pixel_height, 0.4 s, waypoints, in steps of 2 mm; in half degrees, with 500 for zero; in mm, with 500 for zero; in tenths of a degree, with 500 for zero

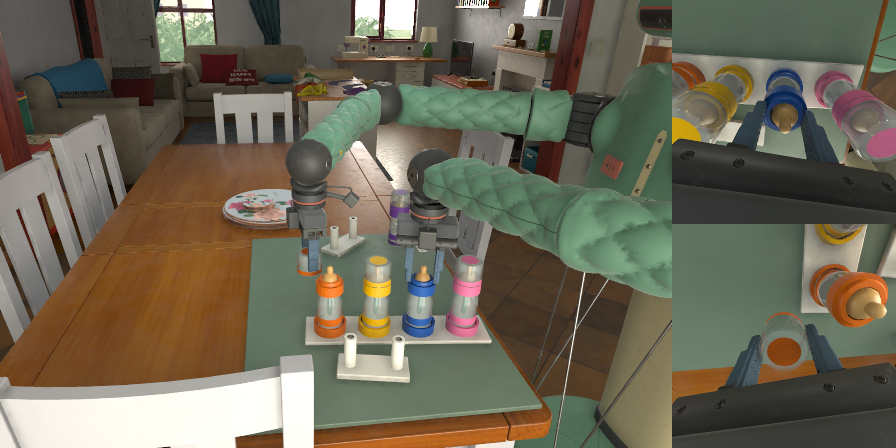R -48 475 896, 0 100 0, 25 0 -97, 50. L 174 473 829, 0 100 0, 99 0 -14, 43. Base. Camera 1393, 0 40 91, 100 -1 0

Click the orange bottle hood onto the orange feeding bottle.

R319237492500500500497 L421283450500600500492 B500500500
